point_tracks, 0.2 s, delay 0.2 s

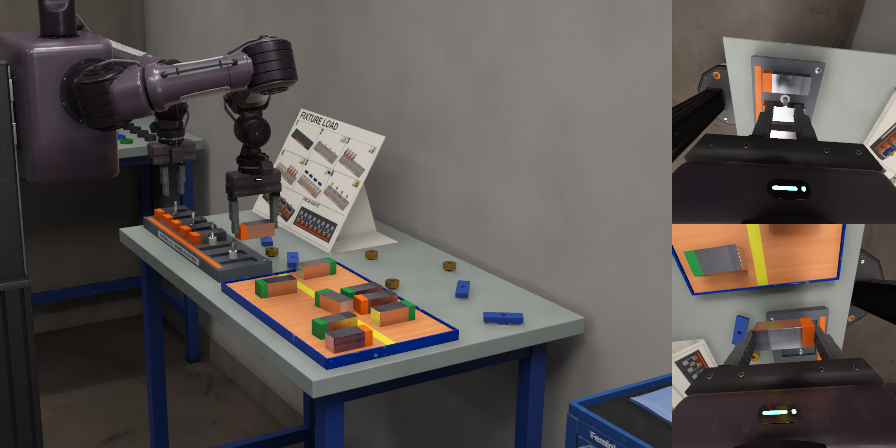R -175 3 2292, 1 96 27, -88 13 -46, 79. L -401 -84 2626, 0 96 28, 87 -14 47, 29. Base. Camera 744, 0 -96 -28
0: (252.2, 170.1, 2.259)
1: (274.5, 221.4, 2.315)
2: (232.4, 227.6, 2.269)
10: (170.4, 141.2, 2.593)
11: (181.8, 187.8, 2.638)
12: (163.2, 190.1, 2.615)
base: (0.000, 0.000, 0.000)

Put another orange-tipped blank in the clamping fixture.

0: (223.6, 161.0, 2.341)
1: (243.6, 210.8, 2.395)
2: (207.1, 216.2, 2.354)
10: (170.3, 141.3, 2.593)
11: (181.7, 187.8, 2.638)
12: (163.1, 190.2, 2.615)
